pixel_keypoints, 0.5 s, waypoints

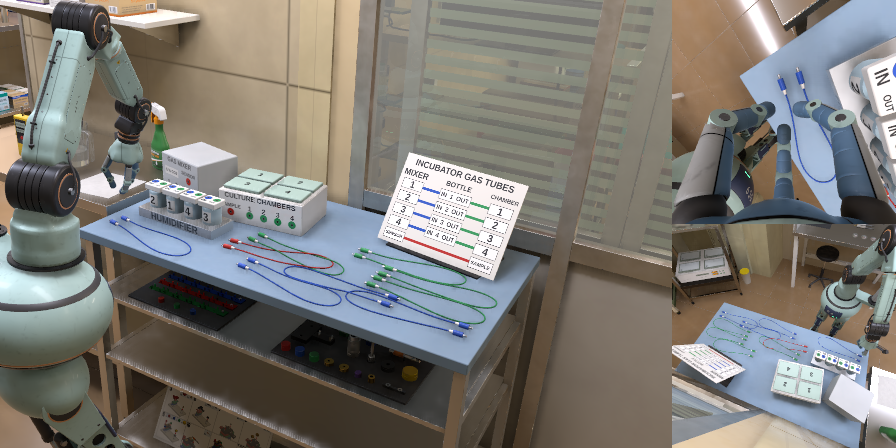R -623 -111 2006, -28 84 47, 96 25 13, 24, tips 0 -20 146, 18 10 147, -18 10 147. Base. Camera 897, 5 -91 -42

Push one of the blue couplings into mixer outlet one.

R292416519285464525291470518t500505498i494496497m506496497 B500500500
